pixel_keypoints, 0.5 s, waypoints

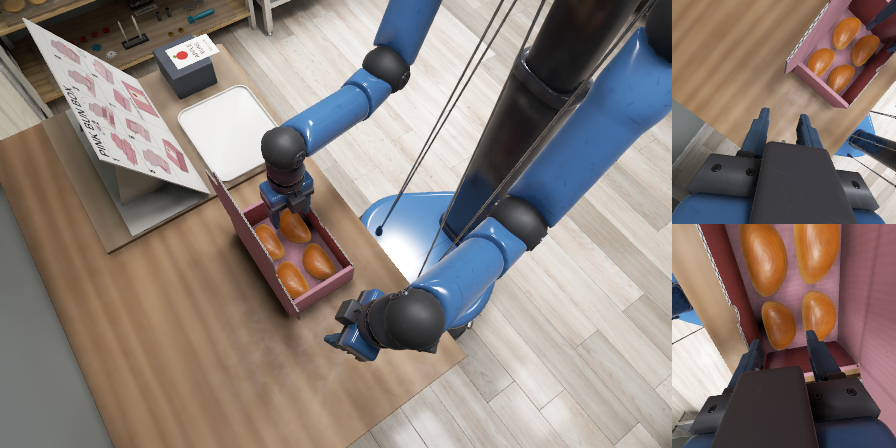R -99 -21 1000, -4 48 88, -83 47 -29, 60. L 8 173 787, -40 24 88, 45 -79 42, 40. Base. Camera 1866, 2 -45 -89

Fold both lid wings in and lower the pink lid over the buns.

R422356489443424466413430481 L492660481493641490464673501 B500500500
